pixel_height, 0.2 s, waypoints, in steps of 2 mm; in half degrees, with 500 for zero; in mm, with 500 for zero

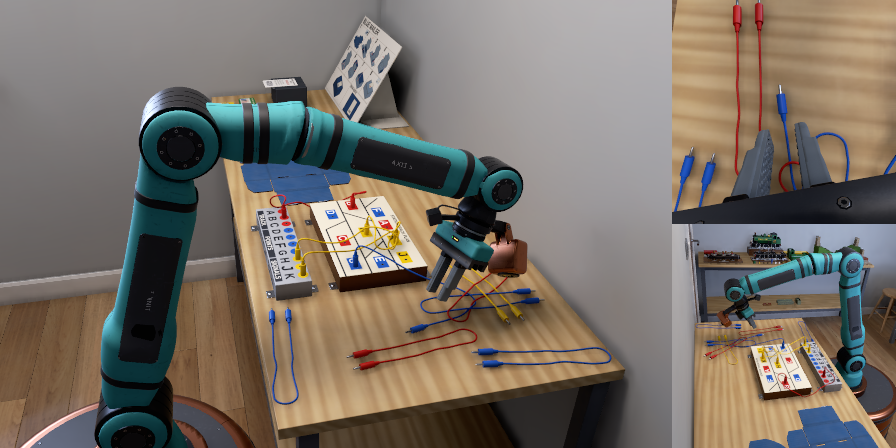R 199 725 986, -39 89 -23, -51 0 86, 22. Camera 1604, 0 51 86, 100 -1 0

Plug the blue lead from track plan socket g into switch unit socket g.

R434298431500504500500
